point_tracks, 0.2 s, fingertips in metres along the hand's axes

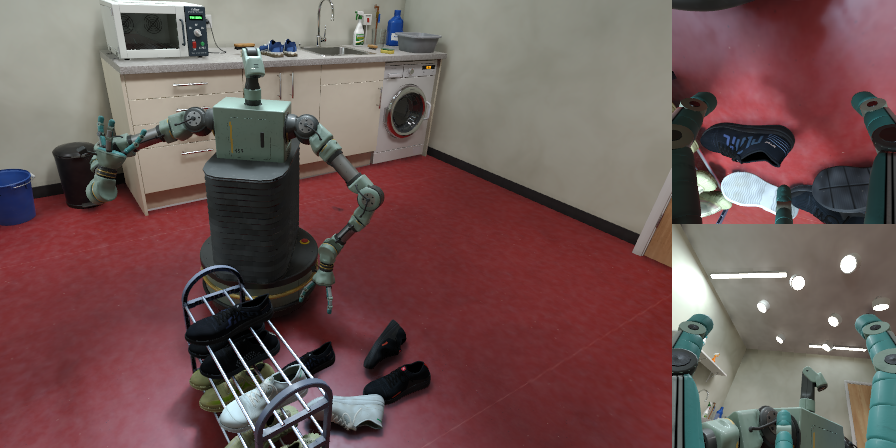R -741 -337 1454, 29 -95 -8, 91 31 -28, 142, tips 0 -82 147, 71 41 146, -71 41 147. L -69 331 1807, -18 95 25, 45 -14 88, 142, tips 0 79 147, 68 -39 147, -69 -40 147. Base. Camera 1336, 6 -87 -48
0: (109.3, 158.3, 1.464)
1: (100.2, 118.8, 1.477)
2: (136.5, 130.2, 1.431)
3 thumb: (0.000, -0.082, 0.147)
4 index: (0.071, 0.041, 0.146)
5 middle: (-0.071, 0.041, 0.147)
10: (323.7, 275.0, 1.777)
11: (327.7, 295.5, 1.878)
12: (309.1, 307.1, 1.736)
13 thumb: (0.000, 0.079, 0.147)
14 index: (0.068, -0.039, 0.147)
15 middle: (-0.069, -0.040, 0.147)
base: (0.000, 0.000, 0.000)

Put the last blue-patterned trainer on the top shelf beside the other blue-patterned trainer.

0: (109.4, 158.3, 1.464)
1: (100.3, 118.8, 1.477)
2: (136.6, 130.2, 1.431)
3 thumb: (0.000, -0.083, 0.146)
5 middle: (-0.070, 0.040, 0.147)
10: (323.7, 275.0, 1.776)
11: (327.7, 295.5, 1.877)
12: (309.0, 307.1, 1.735)
14 index: (0.068, -0.040, 0.146)
base: (0.004, 0.024, -0.055)
